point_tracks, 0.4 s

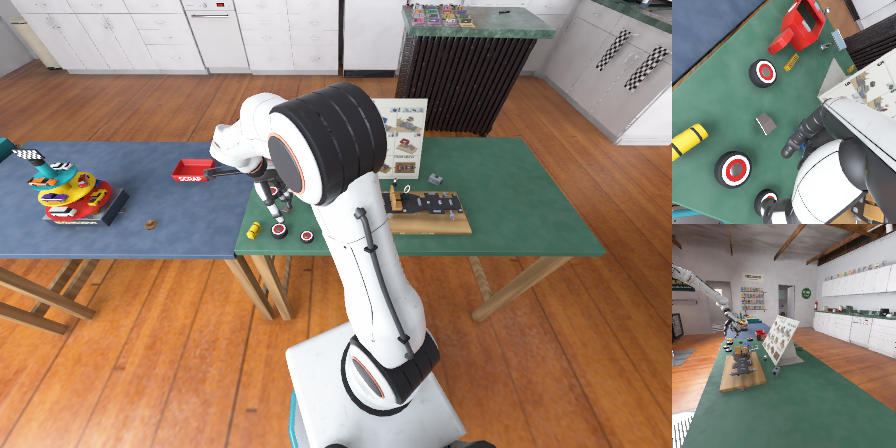R -167 -43 839, 28 81 51, 14 -56 82, 41, tips 21 24 176, 22 110 178, 9 62 106, -14 57 94, -30 55 84. Base. Camera 733, 0 -61 -79
0: (268.7, 176.6, 0.778)
1: (280.9, 214.8, 0.815)
2: (286.7, 205.1, 0.864)
3: (0.021, 0.024, 0.176)
4: (0.022, 0.110, 0.178)
5: (0.009, 0.062, 0.106)
6: (-0.014, 0.057, 0.094)
7: (-0.030, 0.055, 0.084)
base: (0.000, 0.000, 0.000)

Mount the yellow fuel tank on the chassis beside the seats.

0: (246.2, 187.3, 0.754)
1: (254.3, 222.5, 0.822)
2: (262.9, 209.4, 0.861)
3: (0.021, 0.023, 0.176)
5: (0.009, 0.062, 0.105)
